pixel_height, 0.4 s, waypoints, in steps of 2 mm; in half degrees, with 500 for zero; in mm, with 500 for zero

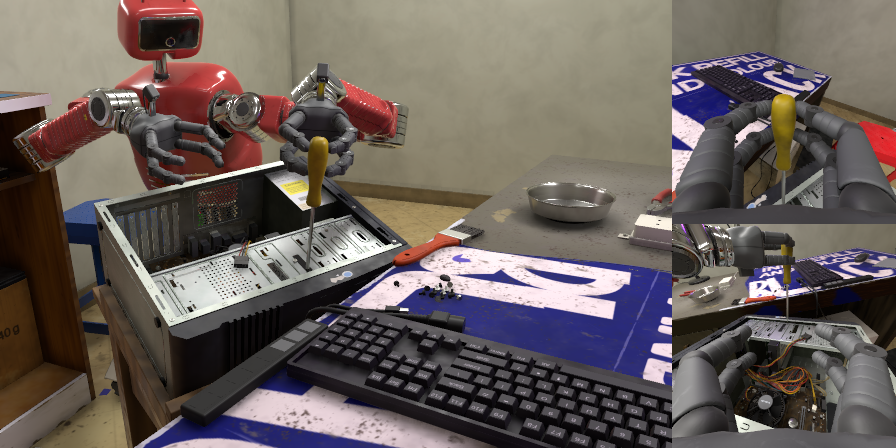R -241 237 1017, 76 31 -57, -63 13 -77, 70, tips 18 -43 146, 18 43 147, -18 43 147, -18 -43 147. L -29 191 825, 1 25 -97, -100 -9 -4, 19, tips 19 17 145, 18 -18 145, -18 -17 146, -18 17 145. Camera 1104, -1 33 94, 100 2 0

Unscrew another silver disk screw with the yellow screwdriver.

R197160433500500500501t500499501i500500500m500500500r500500500 L317157457498523506485t500474487i501537479m500537478r500462477
